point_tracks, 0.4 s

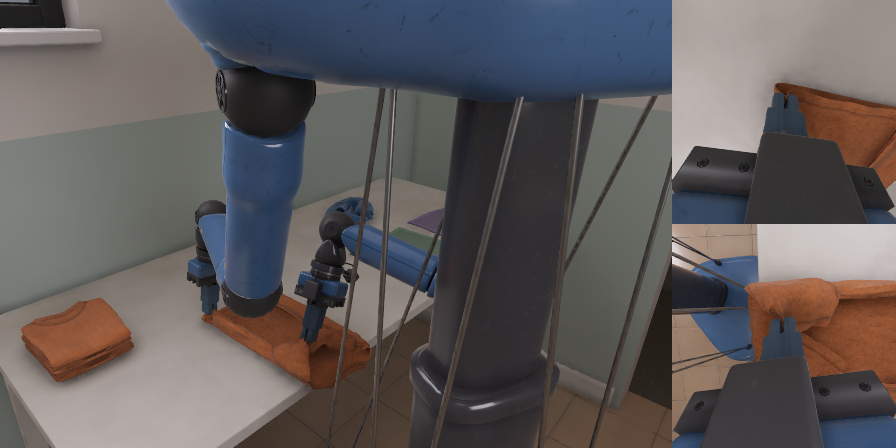R -54 227 1008, -26 97 2, -84 -23 49, 3. L -297 196 1151, -11 95 29, 67 -15 73, 3. Base. Camera 1484, 2 -92 -40
0: (323.4, 277.4, 1.006)
1: (313.1, 335.7, 1.003)
2: (304.0, 331.8, 1.014)
10: (210.5, 259.0, 1.116)
11: (212.7, 305.2, 1.160)
12: (204.3, 307.8, 1.143)
base: (0.000, 0.000, 0.000)

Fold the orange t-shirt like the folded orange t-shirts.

0: (324.0, 276.2, 1.010)
1: (313.3, 334.1, 1.006)
2: (305.3, 330.9, 1.016)
10: (211.4, 257.7, 1.117)
11: (213.3, 304.1, 1.160)
12: (204.4, 306.8, 1.142)
